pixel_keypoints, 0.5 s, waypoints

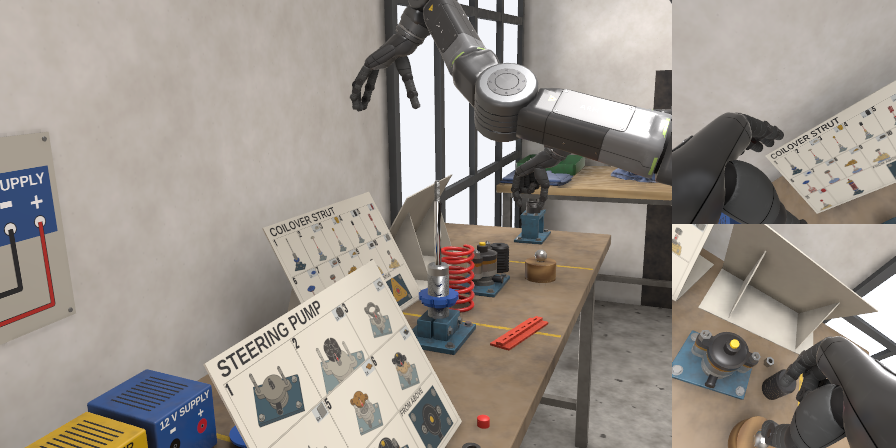R 496 -54 1628, 5 97 23, -75 -11 65, 24, tips 15 20 125, 15 74 125, 7 44 74, -10 40 66, -21 39 60. L 106 -245 1295, 5 97 23, 88 7 -47, 96, tips 15 12 123, 21 -106 124, 4 -106 125, -13 -107 122, -28 -104 102. Base. Camera 567, -5 -97 -23

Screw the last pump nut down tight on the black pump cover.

done
